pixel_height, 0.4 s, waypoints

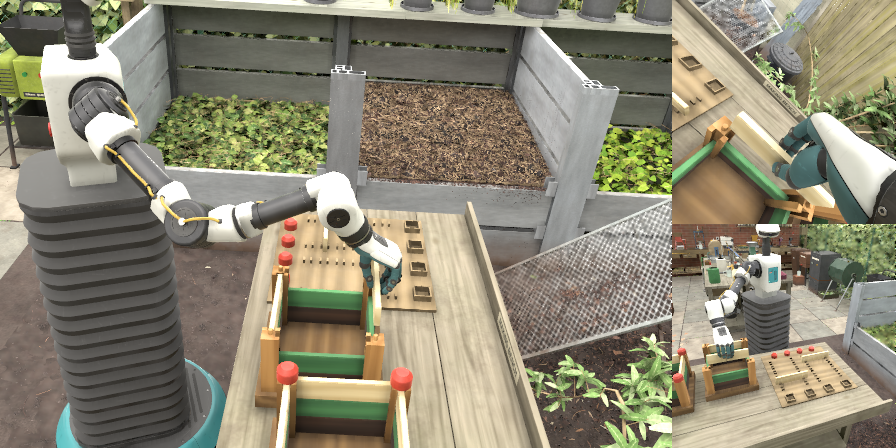R 129 801 1054, -3 100 1, 98 3 17, 7, tips 15 35 125, 21 59 126, 4 57 125, -12 53 122, -28 54 110. Base. Camera 1045, 3 53 85, 100 -5 0

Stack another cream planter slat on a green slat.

R375291218500500500493t501515495i499491497m500497499r500498499l500501500 B500500500
